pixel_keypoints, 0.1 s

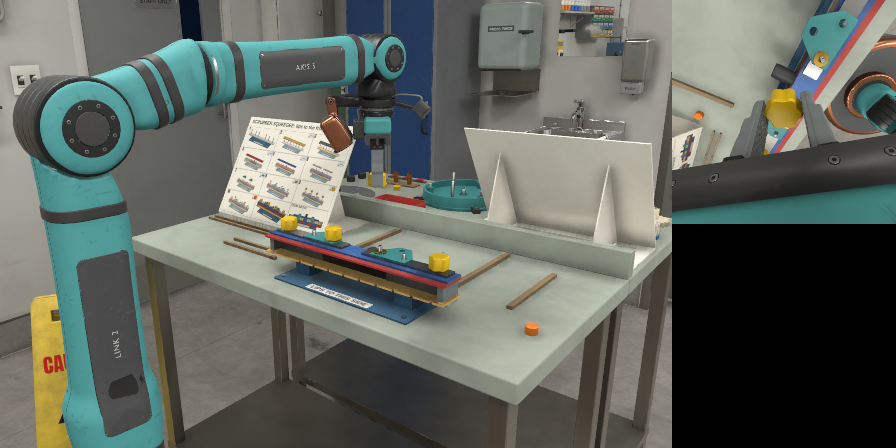R 79 -89 1142, 2 95 31, -4 31 -95, 35. Base. Camera 477, -3 -95 -30

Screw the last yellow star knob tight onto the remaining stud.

R542374465537465461547474470 B500500500
